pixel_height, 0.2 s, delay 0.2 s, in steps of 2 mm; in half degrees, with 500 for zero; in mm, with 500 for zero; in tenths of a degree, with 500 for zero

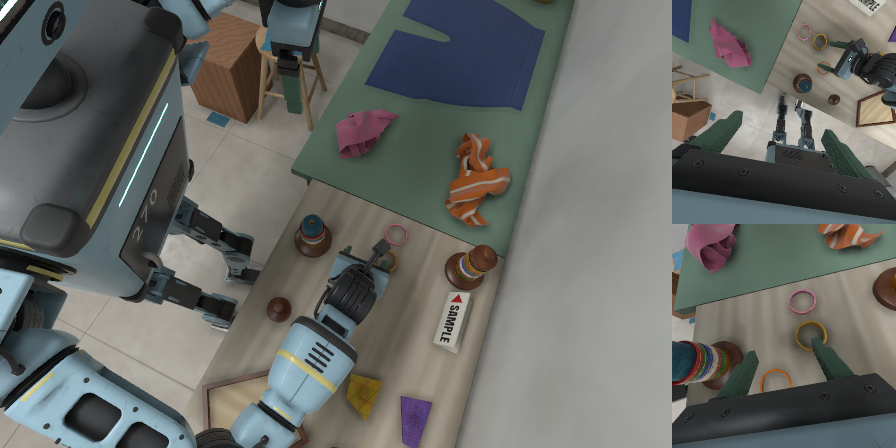R 95 760 234, 24 78 59, 92 1 -39, 75. L -33 383 398, 0 100 0, -18 0 -98, 110. Base. Camera 1641, 3 92 39, 100 -4 0

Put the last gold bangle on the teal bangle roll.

R385255425500501499500 L303072629 B500500500
